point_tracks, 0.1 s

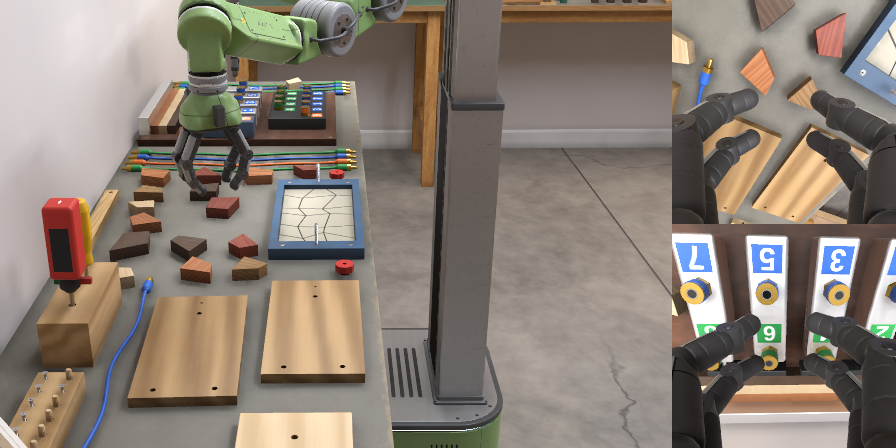R -274 -395 2290, -3 93 37, 5 37 -93, 33, tips 18 -25 146, 18 25 147, -18 24 147, -18 -25 146. L -197 -69 1456, 0 92 40, 88 -19 43, 39, tips 18 27 147, 18 -27 147, -18 -27 147, -18 27 147. Base. Camera 679, 0 -92 -40
0: (226.4, 19.8, 2.246)
1: (227.9, 65.5, 2.315)
2: (226.7, 69.9, 2.265)
3: (0.018, -0.025, 0.146)
4: (0.018, 0.025, 0.147)
5: (-0.018, 0.024, 0.147)
6: (-0.018, -0.025, 0.146)
10: (209.0, 108.1, 1.409)
11: (230.2, 177.0, 1.469)
12: (196.1, 183.1, 1.444)
13: (0.018, 0.027, 0.147)
14: (0.018, -0.027, 0.147)
15: (-0.018, -0.027, 0.147)
16: (-0.018, 0.027, 0.147)
base: (0.000, 0.000, 0.000)

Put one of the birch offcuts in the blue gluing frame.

0: (226.5, 19.6, 2.248)
1: (227.7, 65.2, 2.318)
2: (227.1, 69.7, 2.266)
3: (0.018, -0.027, 0.146)
4: (0.018, 0.027, 0.147)
5: (-0.018, 0.026, 0.147)
6: (-0.018, -0.027, 0.146)
10: (208.9, 108.0, 1.408)
11: (230.2, 176.9, 1.468)
12: (195.9, 183.0, 1.443)
14: (0.018, -0.028, 0.147)
15: (-0.018, -0.028, 0.147)
16: (-0.018, 0.028, 0.147)
